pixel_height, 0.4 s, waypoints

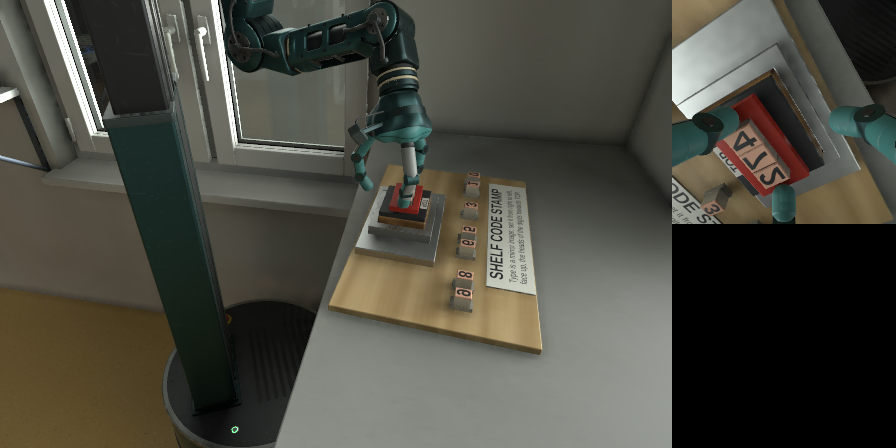R 95 375 646, 1 100 0, -23 1 97, 71, tips 0 -44 152, 38 22 153, -38 22 152. Base. Camera 463, 0 57 82, 100 1 0

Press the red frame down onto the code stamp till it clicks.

R392193073500500501501t500500500i500500500m500500500 B500500500
